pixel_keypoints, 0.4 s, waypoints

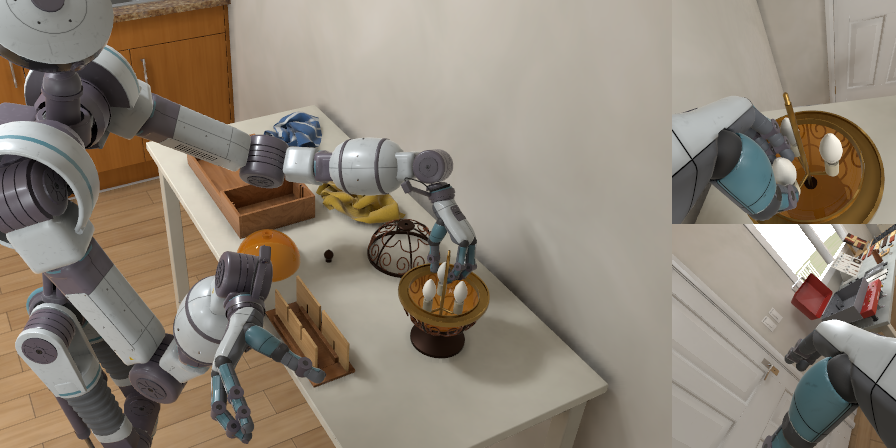R -83 260 1163, 68 62 -39, -70 41 -58, 119, tips 21 -14 152, 30 130 154, 6 130 155. L 260 111 1875, -21 90 39, -75 -40 52, 29, tips 21 -34 153, 34 -83 155, 9 -83 154. Base. Camera 1379, 2 -80 -59

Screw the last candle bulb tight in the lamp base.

R392678500476722500407797500t500500500 L610496503594566492618566507t500500500i500501500m500500500 B500500500
